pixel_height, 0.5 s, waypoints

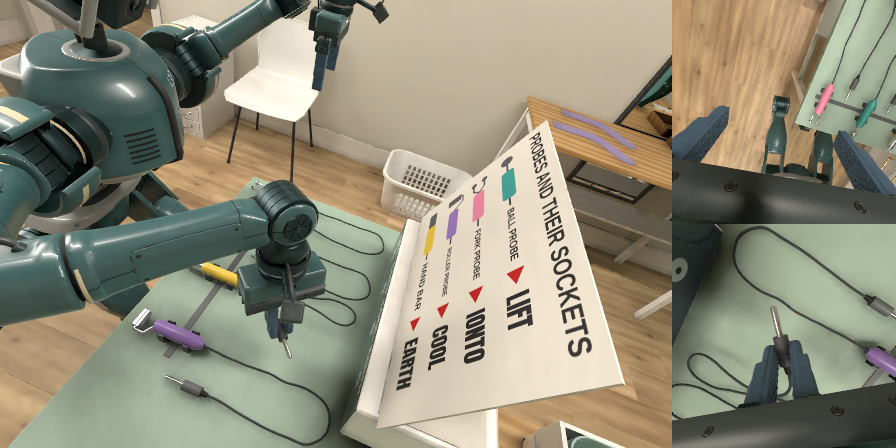R 12 486 252, 7 98 -17, -90 -1 -43, 14. L 35 293 737, 0 100 0, -22 0 -98, 110. Base. Camera 572, 14 70 70, 98 -20 0

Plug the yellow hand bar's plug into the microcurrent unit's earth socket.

R316350066500415500486 L324072278 B500500500
